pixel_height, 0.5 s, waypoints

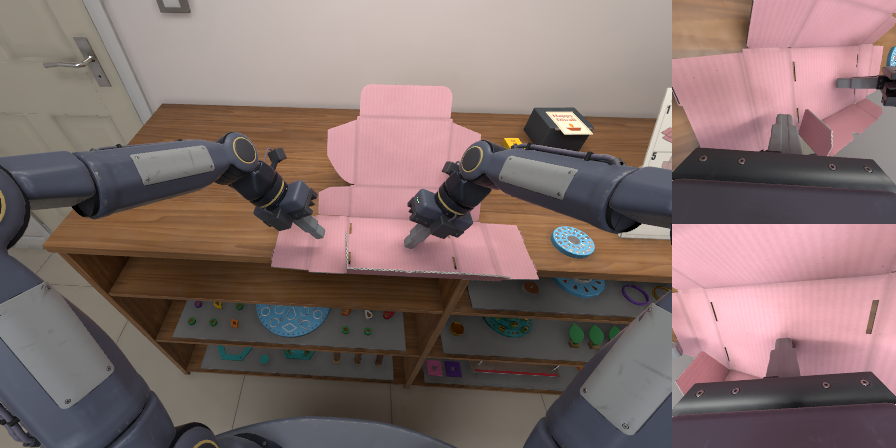R 157 532 432, -41 91 3, 91 41 -4, 0. L -36 495 427, 59 81 1, 78 -57 -25, 0. Base. Camera 548, 0 74 67, 100 0 0

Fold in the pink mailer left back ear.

R410243009499500499501 L305184069493502489501 B500500500
